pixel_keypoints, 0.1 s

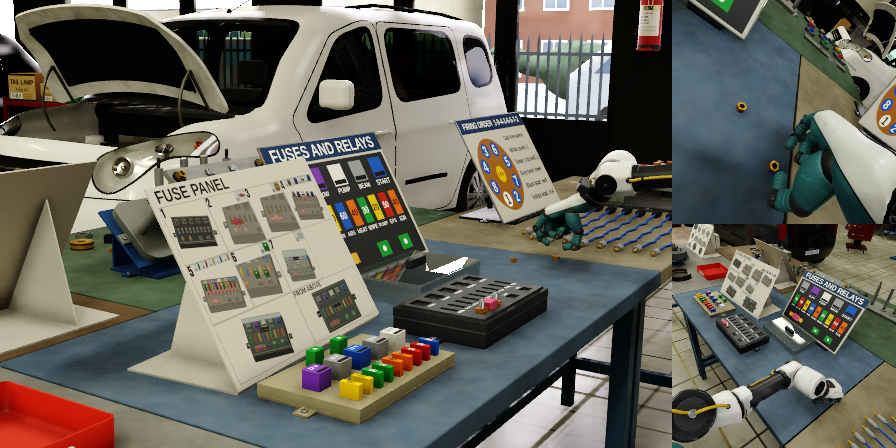R 482 56 2014, -8 97 24, -74 -22 64, 17, tips 17 24 107, 17 70 107, 6 44 74, -10 41 66, -21 39 60. Base. Camera 457, 1 -98 -19

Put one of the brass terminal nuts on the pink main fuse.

R725466501723548502711544500t500505500i500495500m500500500r500500500l501500499 B500500500
